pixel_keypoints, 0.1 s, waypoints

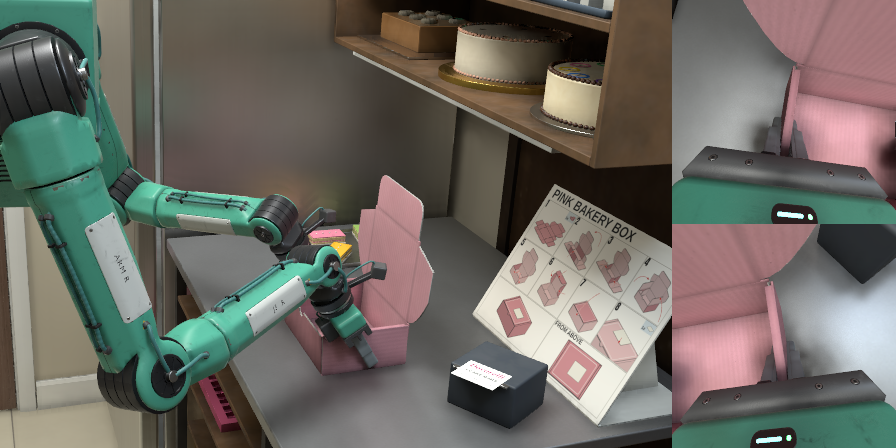R 55 229 1637, 44 77 46, 34 33 -88, 9. L -14 147 1818, 47 74 47, 35 34 -87, 10. Base. Camera 794, 5 -94 -34

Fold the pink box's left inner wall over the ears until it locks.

R499623500529690499534700502 L463556503495627504491619501 B500500500
